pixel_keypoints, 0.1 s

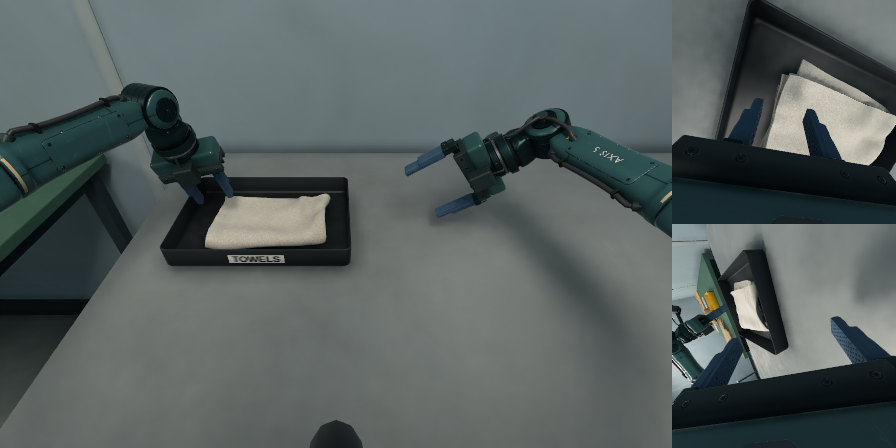R 173 -62 624, -78 38 49, 61 61 50, 110. L -246 -60 662, 14 54 83, 98 -21 -3, 51. Base. Head 0 40. Camera 1252, 0 -77 -64

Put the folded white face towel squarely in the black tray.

R654404500 L352395513398454509368461513 B500500500
